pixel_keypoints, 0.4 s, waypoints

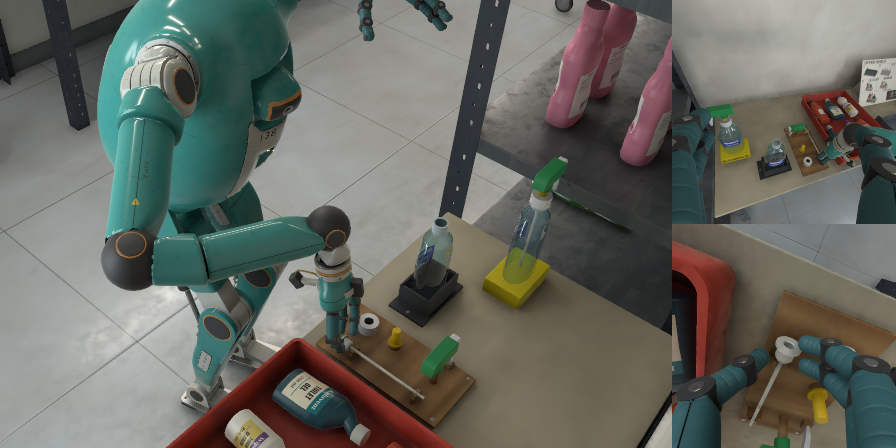R 13 197 1331, 11 81 57, 29 -58 76, 26, tips 0 -22 146, 12 21 146, -12 21 146. L 115 -327 1249, 41 87 -28, -86 27 -43, 126, tips 0 75 145, 12 -74 147, -12 -74 147. Base. Camera 1090, 6 -74 -68

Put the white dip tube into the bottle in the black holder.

R498595506502687505510657507t500500500i500500500m500500500 B500500500
